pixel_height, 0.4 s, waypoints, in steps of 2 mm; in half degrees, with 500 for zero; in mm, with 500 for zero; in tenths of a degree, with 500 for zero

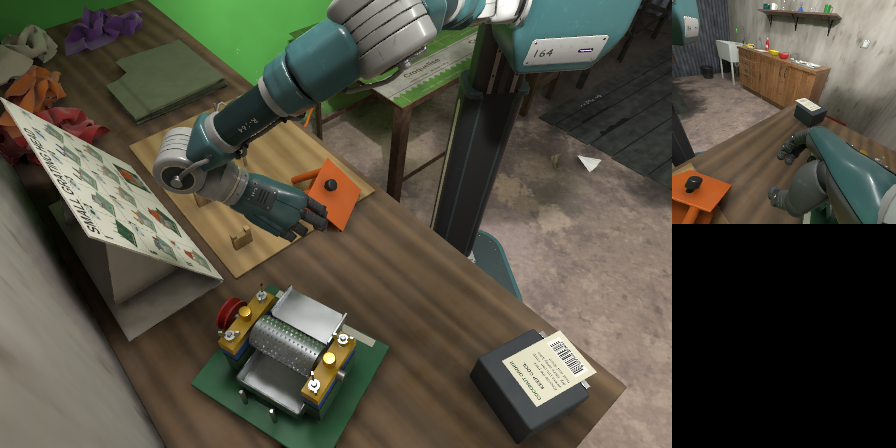R -63 593 514, 30 88 36, 87 -10 -48, 38, tips 15 20 124, 23 73 125, 6 74 125, -10 40 66, -21 39 59. Base. Camera 1556, -1 77 64, 100 2 0

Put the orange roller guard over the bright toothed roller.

R316202478512440494501t500500500r500500500l500500500 B500500500
